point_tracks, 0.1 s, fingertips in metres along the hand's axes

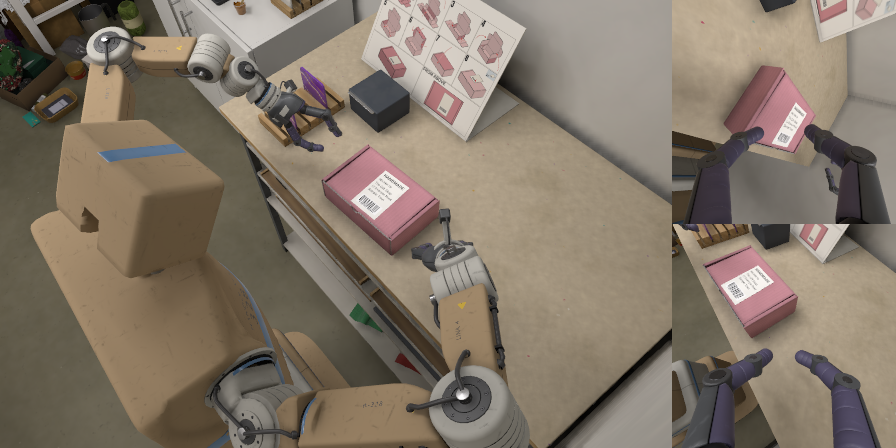R 200 43 1077, 4 -13 99, 99 -11 -5, 25, tips 0 -21 146, 0 21 147. L -21 -191 1263, 77 49 41, 62 -42 -66, 47, tips 0 32 146, 0 -31 146. Base. Camera 1968, -11 -53 -84
0: (449.0, 257.5, 0.958)
1: (427.1, 246.7, 1.078)
2: (450.7, 244.2, 1.076)
3 thumb: (0.000, -0.021, 0.146)
4 index: (0.000, 0.021, 0.147)
10: (283.1, 107.8, 1.214)
11: (335.0, 130.6, 1.241)
12: (316.9, 146.0, 1.285)
13 thumb: (0.000, 0.032, 0.146)
14 index: (0.000, -0.031, 0.146)
base: (0.000, 0.000, 0.000)

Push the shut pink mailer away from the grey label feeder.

0: (449.1, 257.5, 0.958)
1: (427.3, 246.7, 1.078)
2: (450.6, 244.3, 1.076)
4 index: (0.000, 0.021, 0.146)
10: (284.9, 103.9, 1.242)
11: (335.7, 126.1, 1.272)
12: (315.4, 146.2, 1.305)
13 thumb: (0.000, 0.034, 0.146)
14 index: (0.000, -0.034, 0.146)
